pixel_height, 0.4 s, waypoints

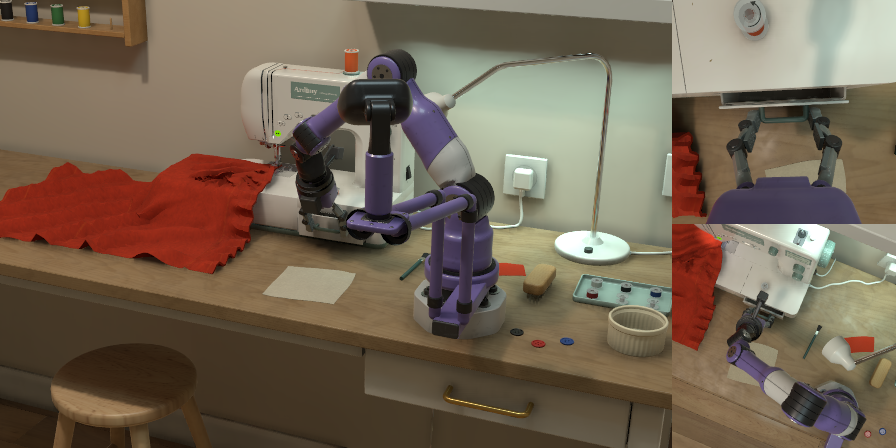R -15 731 1787, 17 89 41, 92 0 -38, 57. Camera 777, 0 37 93, 100 0 0

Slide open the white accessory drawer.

R317236046499500500492
